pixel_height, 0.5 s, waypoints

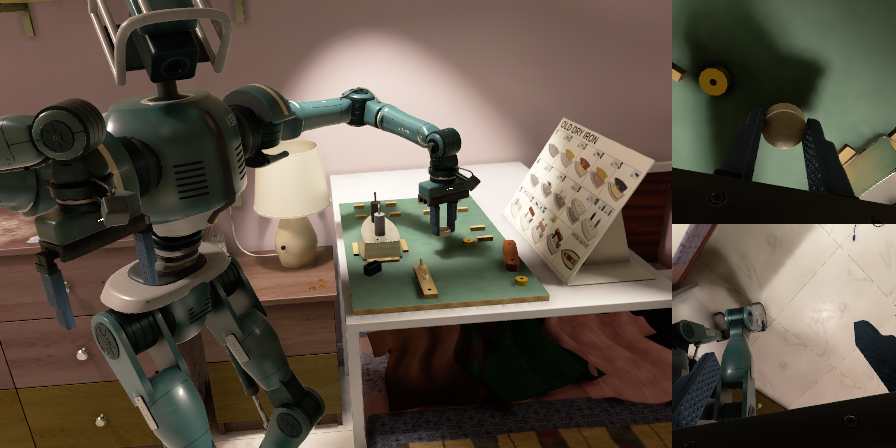R -302 328 616, 0 100 0, -56 0 -83, 110. L 223 533 1242, 0 100 0, -90 0 -43, 32. Base. Camera 603, -2 38 93, 100 6 0

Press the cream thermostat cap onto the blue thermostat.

R109294275 L420187169500500500490 B500500500
